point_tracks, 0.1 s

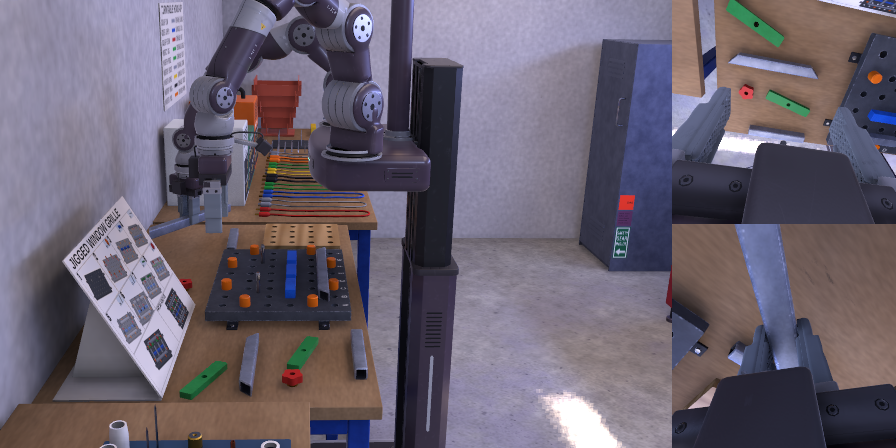R -402 -15 2037, -2 95 30, -85 -18 50, 25. L -218 -11 1367, -1 96 29, -4 -29 96, 94. Base. Camera 692, 2 -96 -29
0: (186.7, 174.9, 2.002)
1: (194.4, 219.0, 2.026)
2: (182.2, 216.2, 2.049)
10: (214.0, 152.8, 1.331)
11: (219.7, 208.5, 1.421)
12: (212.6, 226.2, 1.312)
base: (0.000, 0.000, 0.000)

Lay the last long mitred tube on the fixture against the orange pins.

0: (191.7, 174.7, 1.969)
1: (195.2, 218.9, 1.997)
2: (191.5, 217.2, 2.012)
10: (214.0, 152.8, 1.332)
11: (219.5, 208.5, 1.421)
12: (212.4, 226.2, 1.312)
